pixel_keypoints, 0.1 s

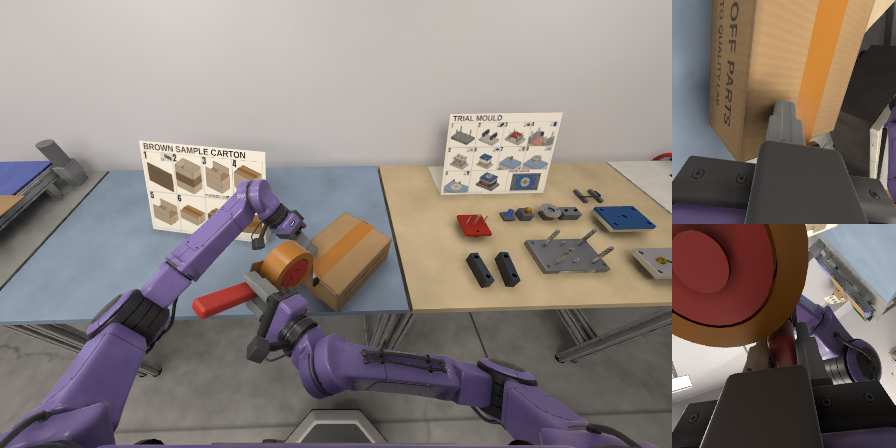R -167 119 490, -75 -49 44, -38 87 33, 26. L -69 72 702, 61 67 42, 58 -2 -81, 0. Base. Head 0 49. Camera 692, 0 -66 -75

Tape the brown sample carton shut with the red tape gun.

R451670536412603539410614525 L444495511476538512473538512 B500500500
